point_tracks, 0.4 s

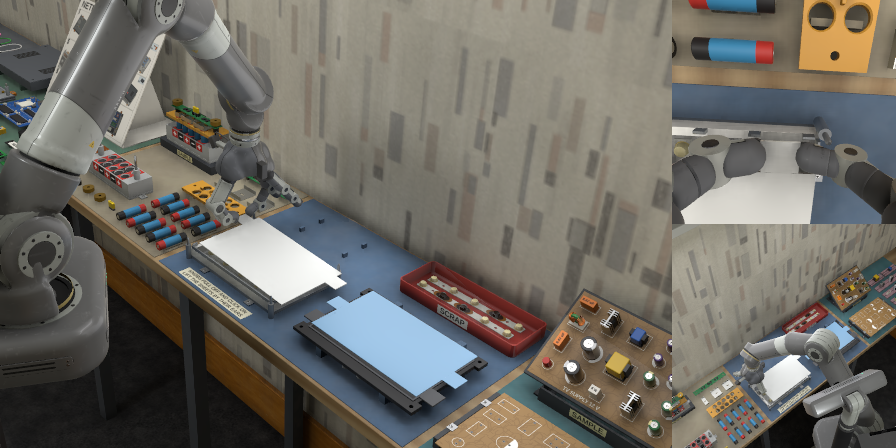R -192 -15 1705, -8 84 54, 73 -32 60, 20, tips 0 -25 158, 30 115 165, 0 19 160, -30 121 160. Base. Camera 899, 3 -86 -50
0: (243.0, 164.6, 1.640)
1: (233.9, 218.8, 1.692)
2: (249.6, 212.6, 1.717)
3: (0.000, -0.025, 0.158)
4: (0.030, 0.115, 0.165)
5: (0.000, 0.019, 0.160)
6: (-0.030, 0.121, 0.160)
base: (0.000, 0.000, 0.000)

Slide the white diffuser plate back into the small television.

0: (236.8, 161.0, 1.651)
1: (230.8, 213.7, 1.709)
2: (240.7, 209.9, 1.725)
3: (0.000, -0.023, 0.157)
4: (0.030, 0.120, 0.161)
5: (0.000, 0.015, 0.158)
6: (-0.030, 0.121, 0.161)
